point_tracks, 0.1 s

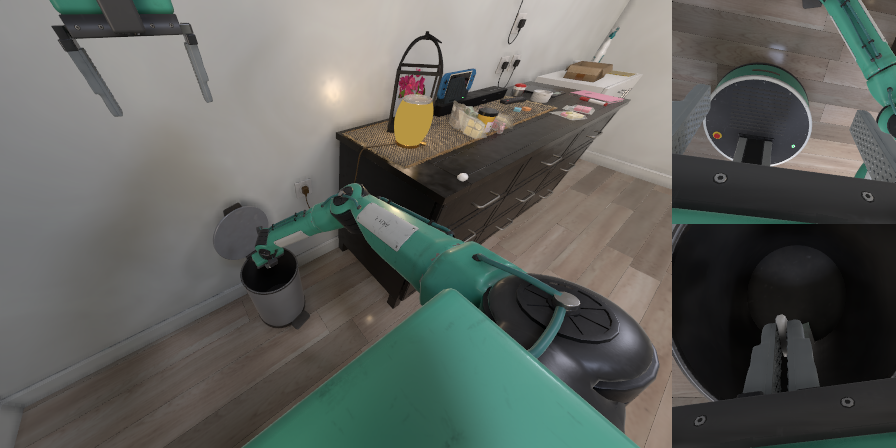R -282 169 942, -22 53 82, 76 -43 48, 7. L -259 -187 336, 0 72 69, 83 -38 40, 110. Camera 1168, 0 -72 -69
0: (267.1, 251.3, 0.843)
1: (265.0, 265.0, 0.935)
2: (270.8, 261.7, 0.948)
10: (105.5, -19.9, 0.253)
11: (208.0, 91.6, 0.362)
12: (108.4, 105.4, 0.310)

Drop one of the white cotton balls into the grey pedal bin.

0: (269.0, 256.1, 0.865)
1: (262.5, 271.3, 0.948)
2: (276.5, 263.2, 0.980)
10: (105.5, -20.4, 0.252)
11: (208.2, 91.3, 0.362)
12: (108.5, 105.2, 0.309)
